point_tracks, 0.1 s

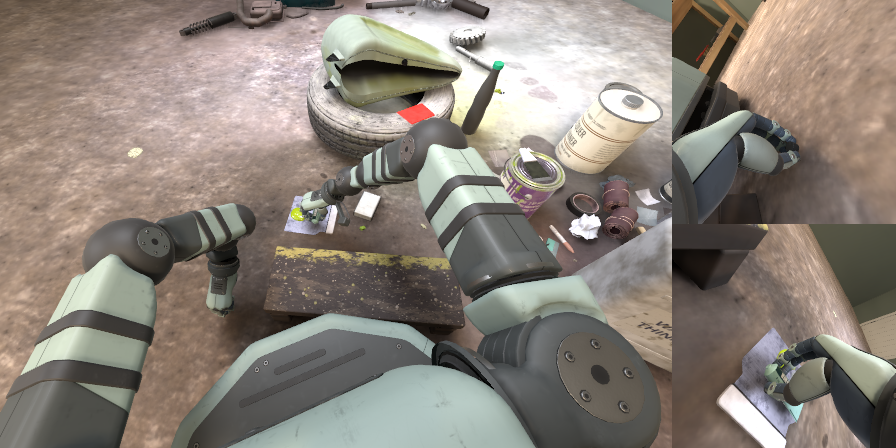R -61 -19 852, 1 48 88, -99 -13 9, 18, tips 12 22 105, 20 52 105, 5 53 105, -8 36 47. L -266 196 713, 0 54 84, 16 -83 53, 3, tips 13 -31 104, 20 -52 106, 5 -43 104, -9 -37 47. Camera 736, 0 -54 -84
0: (310.3, 193.0, 0.746)
1: (320.3, 217.1, 0.850)
2: (307.6, 215.5, 0.854)
3: (0.012, 0.022, 0.105)
4: (0.020, 0.052, 0.105)
5: (0.005, 0.053, 0.105)
6: (-0.008, 0.036, 0.047)
10: (207.8, 285.7, 0.612)
11: (227.7, 298.6, 0.719)
12: (224.3, 308.0, 0.707)
13: (0.013, -0.031, 0.104)
14: (0.020, -0.052, 0.106)
15: (0.005, -0.043, 0.104)
16: (-0.009, -0.037, 0.047)

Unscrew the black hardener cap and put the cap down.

0: (310.3, 192.9, 0.746)
1: (317.8, 216.8, 0.851)
2: (310.1, 215.8, 0.853)
3: (0.011, 0.034, 0.102)
4: (0.020, 0.049, 0.104)
5: (0.005, 0.045, 0.102)
10: (208.4, 286.5, 0.614)
11: (228.0, 299.9, 0.721)
12: (225.1, 308.0, 0.710)
13: (0.016, -0.041, 0.101)
14: (0.018, -0.039, 0.102)
15: (0.005, -0.044, 0.105)
